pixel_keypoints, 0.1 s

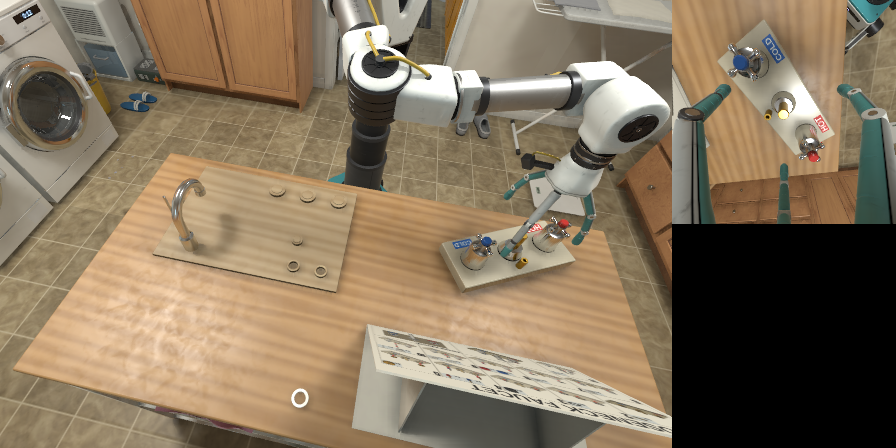R 422 10 725, -2 60 80, 76 -52 40, 175, tips 0 -94 200, 82 47 200, -82 48 200. Base. Camera 698, 5 -59 -81

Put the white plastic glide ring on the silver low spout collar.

R722449497667541497714471498t500501499i498499500m502499500 B500500500
